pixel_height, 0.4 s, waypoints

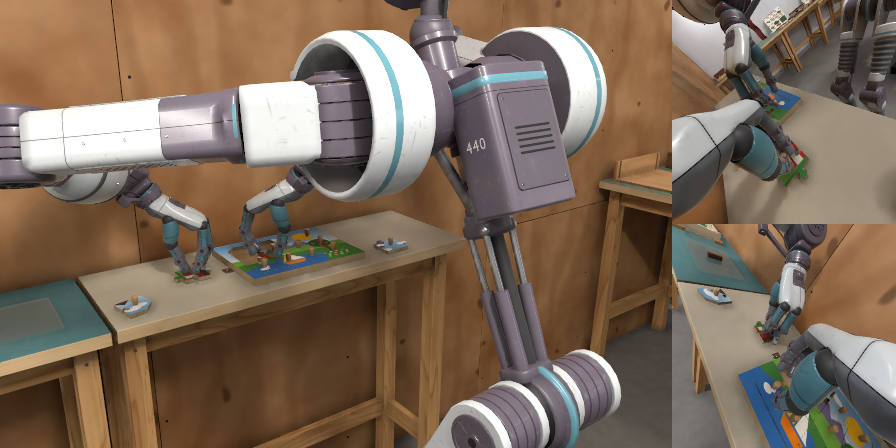R -166 488 1341, -5 100 1, -94 -5 35, 36, tips 21 28 154, 33 85 155, 9 85 155. L -334 520 1323, 4 100 0, -97 4 -24, 2, tips 22 -45 154, 34 -68 155, 9 -68 156. Base. Camera 552, 0 31 95, 100 1 0

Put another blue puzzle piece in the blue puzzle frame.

R294235080500463499498t500502500i500501500m500499500 L190261038500501500498t500496498i499505499m500502499 B500501500
